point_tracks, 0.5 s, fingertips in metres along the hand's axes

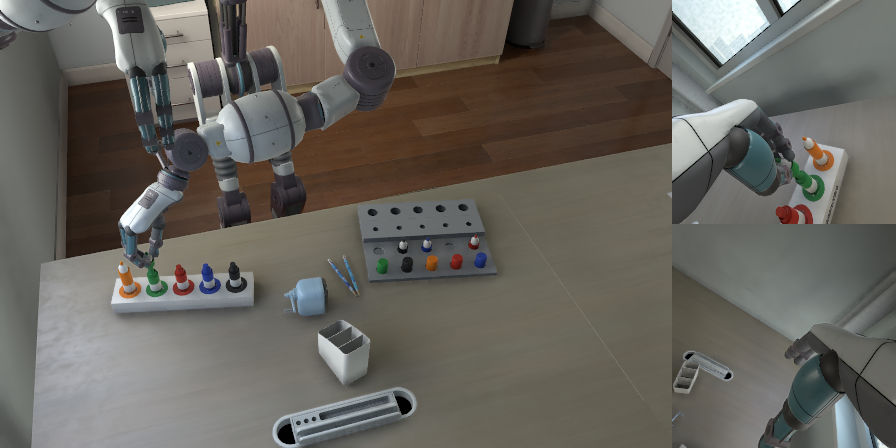R -271 -171 971, -1 71 70, 25 68 -69, 119, tips 21 -14 152, 30 130 154, 6 130 155. L -413 64 1392, -7 79 60, 60 -45 66, 6, tips 19 -44 152, 34 -68 153, 8 -73 155. Camera 1932, 1 -71 -70
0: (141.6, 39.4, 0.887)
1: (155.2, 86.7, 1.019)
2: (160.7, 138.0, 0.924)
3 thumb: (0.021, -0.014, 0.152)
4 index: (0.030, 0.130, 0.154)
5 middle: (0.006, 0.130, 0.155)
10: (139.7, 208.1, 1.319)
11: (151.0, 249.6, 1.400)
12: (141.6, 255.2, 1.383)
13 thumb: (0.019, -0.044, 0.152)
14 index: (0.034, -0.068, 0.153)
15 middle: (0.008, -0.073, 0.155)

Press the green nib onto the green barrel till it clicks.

0: (141.3, 39.3, 0.887)
1: (155.0, 86.7, 1.019)
2: (160.5, 138.0, 0.924)
10: (142.3, 213.4, 1.339)
11: (151.9, 256.4, 1.414)
12: (144.6, 260.6, 1.400)
13 thumb: (0.023, -0.070, 0.142)
14 index: (0.030, -0.056, 0.149)
15 middle: (0.007, -0.053, 0.143)
